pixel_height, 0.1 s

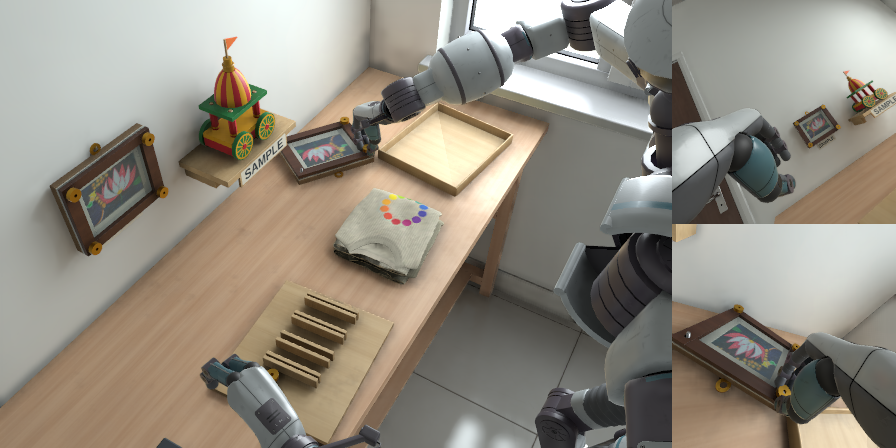R 69 1061 1358, -2 100 5, -44 -6 90, 14, tips 20 40 153, 34 73 154, 9 76 154. L -171 865 517, -56 64 53, 46 77 -44, 24, tips 21 -35 153, 30 -80 155, 6 -80 155. Base. Camera 1112, -1 71 71, 100 1 0

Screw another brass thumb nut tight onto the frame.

R366145052500505500486t505522493i498492497m500491497 L229388247500500500499t500500500m500500500 B500500500
